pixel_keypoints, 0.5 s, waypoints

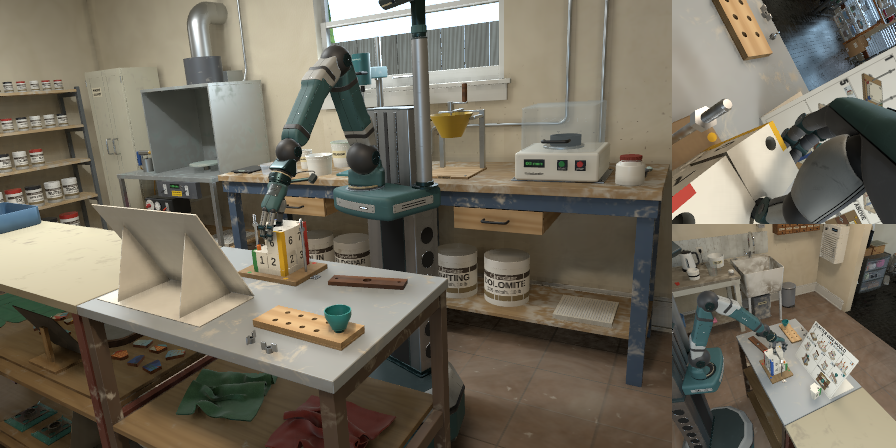R -179 22 1485, -9 92 39, -34 34 -88, 47, tips 16 16 124, 24 79 125, 6 76 125. Base. Camera 1346, -8 -96 -26

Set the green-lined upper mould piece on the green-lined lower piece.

R437440497441493500429506494t499499500i500500500m500503500
